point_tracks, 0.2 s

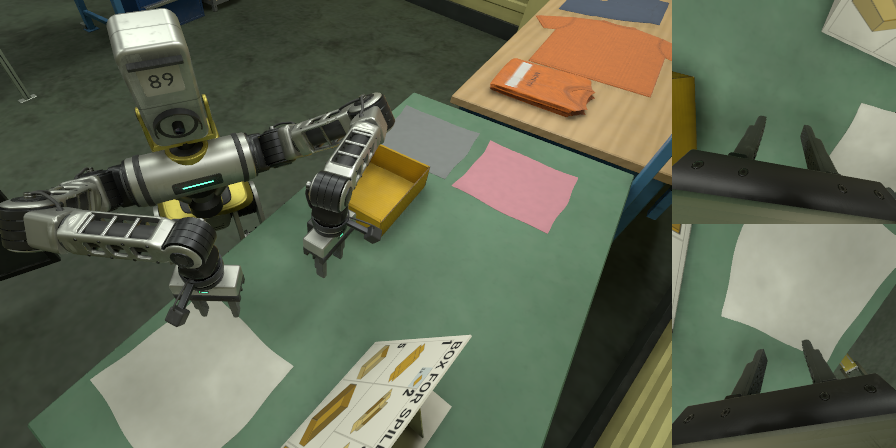R -221 163 729, -2 65 76, -100 -3 0, 49. L -13 80 808, -2 65 76, -57 61 -54, 49. Base. Camera 1622, 2 -65 -76
0: (204.0, 274.1, 0.638)
1: (237.4, 309.1, 0.729)
2: (200.9, 308.0, 0.729)
10: (329.3, 224.2, 0.717)
11: (319.2, 272.3, 0.790)
12: (338.2, 250.4, 0.827)
base: (0.000, 0.000, 0.000)

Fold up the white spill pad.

0: (190.5, 284.7, 0.625)
1: (225.9, 319.9, 0.715)
2: (189.3, 316.8, 0.718)
10: (316.0, 228.1, 0.712)
11: (309.1, 277.2, 0.783)
12: (324.8, 252.9, 0.824)
